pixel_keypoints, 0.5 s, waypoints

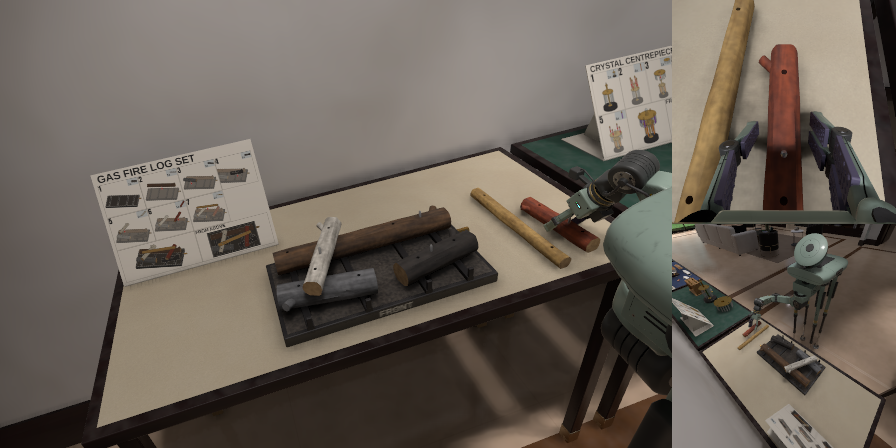R 573 -7 1086, -10 40 91, 92 -31 24, 64. Base. Camera 711, -12 -82 -57

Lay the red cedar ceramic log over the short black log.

R754464501710503501736488501 B500500500
